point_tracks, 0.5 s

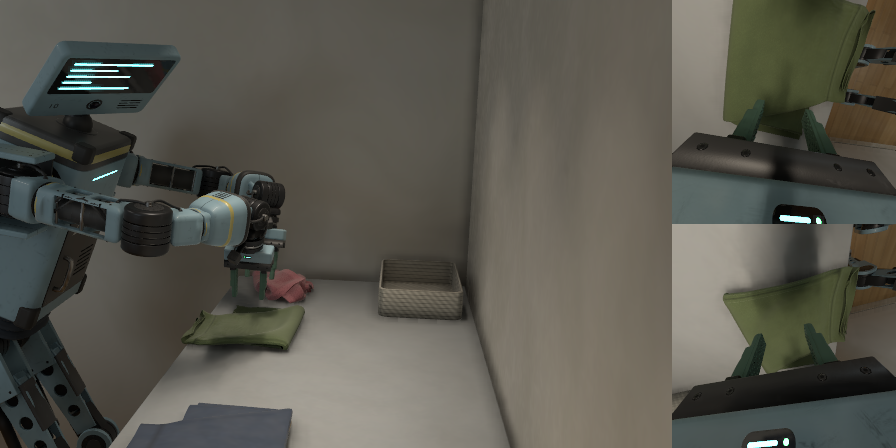R -210 164 1947, -7 91 41, -99 -10 6, 55. L -200 130 2128, -11 99 -3, -99 -10 8, 54. Base. Camera 682, 3 -98 -20
0: (248.5, 246.5, 1.898)
1: (262.9, 293.0, 1.945)
2: (232.0, 289.8, 1.950)
10: (263.7, 227.1, 2.131)
11: (245.0, 271.1, 2.130)
12: (272.7, 274.2, 2.125)
base: (0.000, 0.000, 0.000)

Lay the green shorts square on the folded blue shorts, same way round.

0: (275.7, 257.5, 1.908)
1: (287.1, 304.1, 1.955)
2: (256.5, 299.4, 1.959)
10: (288.8, 236.7, 2.138)
11: (268.7, 279.9, 2.139)
12: (296.2, 283.9, 2.133)
